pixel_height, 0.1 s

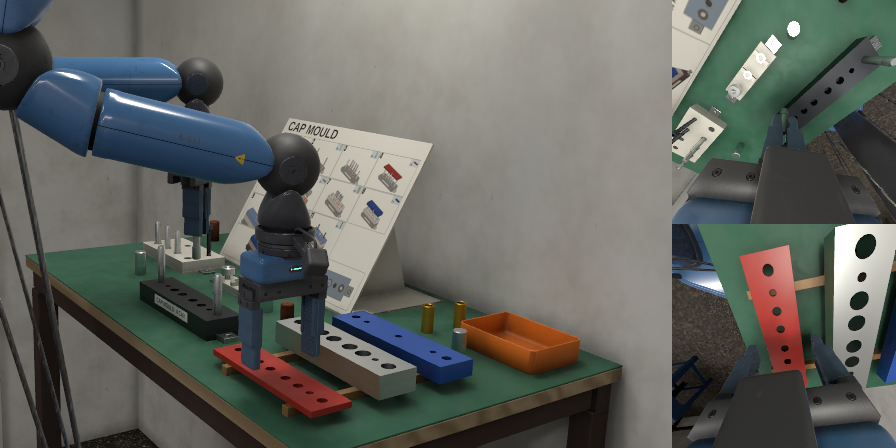R -50 365 976, 0 100 0, 81 0 59, 74. L -205 293 1312, 0 100 1, -35 1 -94, 9. Base. Camera 415, 1 21 98, 100 -4 0

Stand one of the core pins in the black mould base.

R280350050 L198237117499508500491 B500500500
